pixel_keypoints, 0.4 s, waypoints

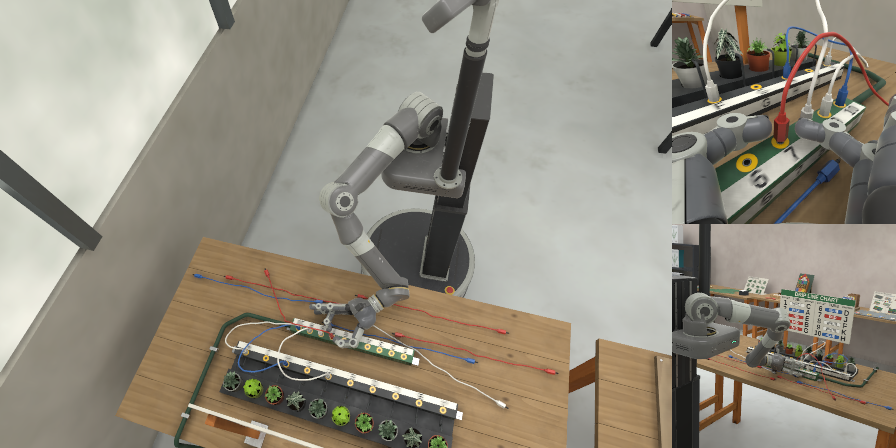R -18 384 1500, -82 56 -6, -52 -71 47, 22, tips 0 -24 158, 30 113 167, 0 21 161, -30 110 168. Base. Camera 1547, -9 -50 -86

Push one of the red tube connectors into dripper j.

R521642469495671503492657500t500500500i500507495m500501500r500514489 B500500500
